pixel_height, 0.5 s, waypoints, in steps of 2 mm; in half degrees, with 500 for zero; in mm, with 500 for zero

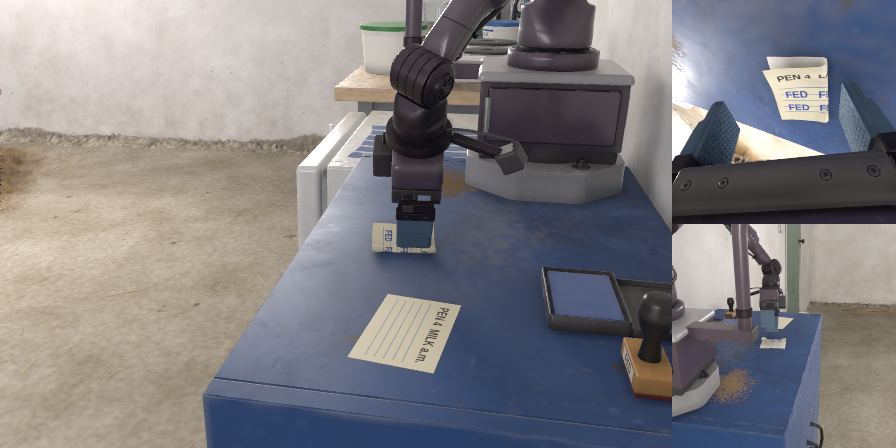R 91 265 751, 4 89 45, -9 45 -89, 94. Camera 1220, 0 36 93, 100 1 0

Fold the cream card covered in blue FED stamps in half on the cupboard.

R416205478491500500471
